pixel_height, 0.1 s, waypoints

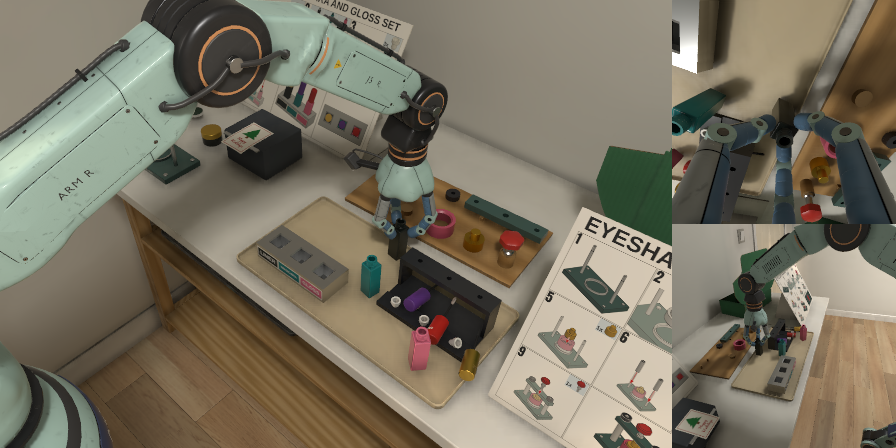R 111 693 742, 0 100 1, 79 -1 61, 25, tips 0 -19 147, 19 10 147, -19 11 147. Base. Camera 766, 0 68 73, 100 0 0

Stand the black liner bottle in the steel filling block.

R399225073499500500483t500507496i489495494m511493494 B500500500
